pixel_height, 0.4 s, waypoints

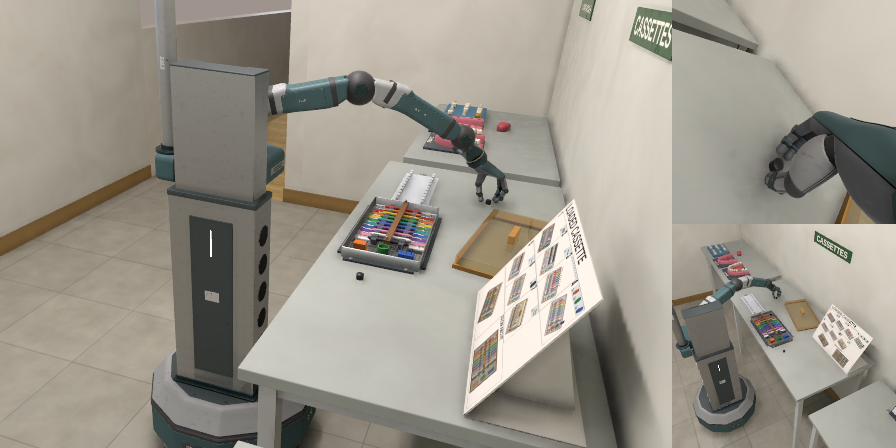R 544 636 1710, 5 100 1, 100 -5 8, 30, tips 15 24 124, 21 69 125, 4 69 125. Base. Camera 656, 3 41 91, 100 -7 0

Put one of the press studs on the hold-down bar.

R487198015500500500496t500504500i500495500m500496500
